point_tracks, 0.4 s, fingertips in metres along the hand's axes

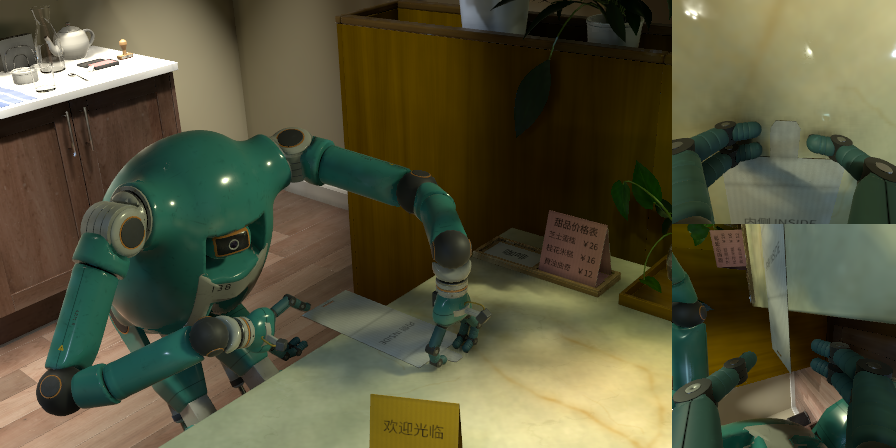R -72 207 1732, 69 0 72, -18 97 17, 59, tips 0 -39 145, 12 37 146, -12 38 147. L 227 259 1658, 6 91 42, -69 34 -64, 43, tips 0 31 130, 12 -29 130, -12 -29 130. Base. Camera 1687, -7 -91 -41
0: (255.2, 329.8, 1.645)
1: (303.2, 305.9, 1.725)
2: (296.4, 342.7, 1.739)
3 thumb: (0.000, -0.039, 0.145)
4 index: (0.012, 0.037, 0.146)
5 middle: (-0.012, 0.038, 0.147)
10: (450.8, 302.4, 1.608)
11: (441.4, 363.0, 1.638)
12: (460.8, 348.8, 1.678)
13 thumb: (0.000, 0.031, 0.130)
14 index: (0.012, -0.029, 0.130)
15 middle: (-0.012, -0.029, 0.130)
base: (0.000, 0.000, 0.000)

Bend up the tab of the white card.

0: (255.3, 329.9, 1.645)
1: (303.3, 305.9, 1.725)
2: (296.4, 343.0, 1.739)
4 index: (0.012, 0.038, 0.146)
10: (451.0, 304.2, 1.609)
11: (442.8, 363.6, 1.642)
12: (459.5, 351.5, 1.677)
13 thumb: (0.000, 0.026, 0.129)
14 index: (0.012, -0.025, 0.131)
15 middle: (-0.012, -0.024, 0.131)
